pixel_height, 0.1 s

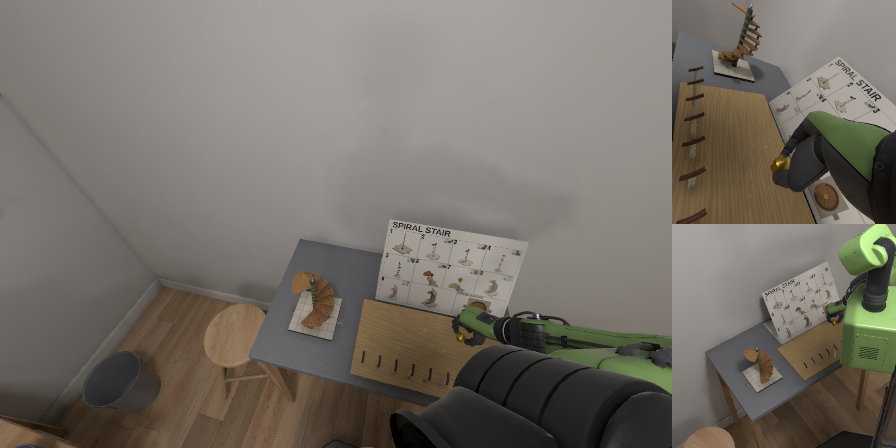R 353 761 302, 0 100 0, -53 0 85, 10, tips 15 31 124, 15 65 125, 7 45 63, -11 43 55. Base. Head -29 46. Camera 892, 0 72 70, 100 0 0

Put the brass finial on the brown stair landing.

R461335131500500500490t501512497i502488497m500500500r500500500 B500500569
